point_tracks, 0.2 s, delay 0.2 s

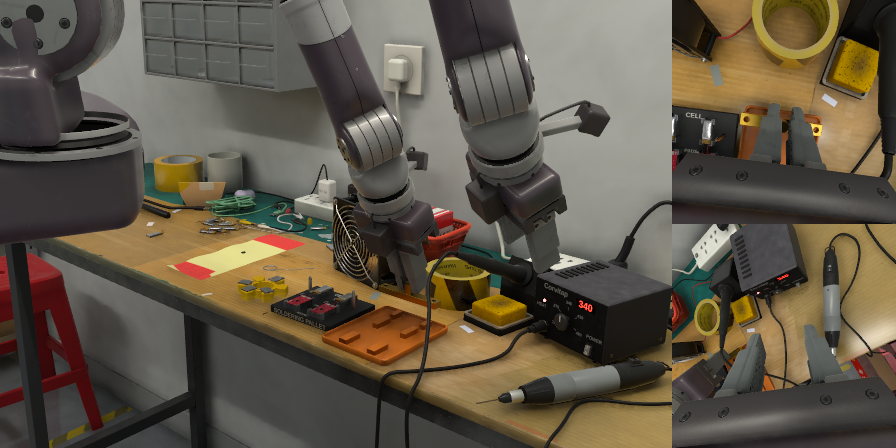R 207 21 862, 32 65 69, 43 55 -72, 44. L 101 73 1072, 28 78 57, 74 21 -65, 12. Base. Camera 451, 0 -96 -30
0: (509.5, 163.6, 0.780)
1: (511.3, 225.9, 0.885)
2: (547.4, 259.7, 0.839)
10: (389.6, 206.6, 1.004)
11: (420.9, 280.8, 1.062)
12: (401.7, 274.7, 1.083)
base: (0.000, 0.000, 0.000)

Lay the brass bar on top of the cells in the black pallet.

0: (509.0, 163.5, 0.780)
1: (510.9, 225.9, 0.885)
2: (547.1, 259.7, 0.839)
10: (335.9, 189.8, 1.032)
11: (365.3, 261.7, 1.094)
12: (353.9, 258.3, 1.107)
